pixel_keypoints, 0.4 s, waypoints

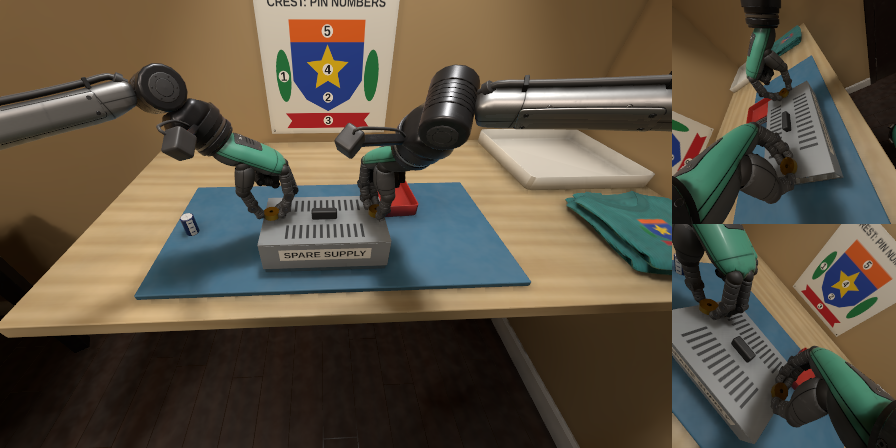R 69 -28 484, 2 76 65, -33 -61 72, 19, tips 16 30 124, 24 63 125, 6 64 125, -10 43 56, -22 42 51. L -111 -24 479, -1 76 65, -93 22 -28, 18, tips 14 -30 124, 24 -64 126, 6 -63 125, -10 -43 56, -22 -42 51. Base. Head -3 33. Camera 395, 1 -76 -65

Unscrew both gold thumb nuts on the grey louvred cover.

R546375500546477520532471481t500515495i499494498m500493497r500500500l500500500 L422379499430484493439473504t503486496i498511497m500504498r499500500l501502502 B500501500 E499500
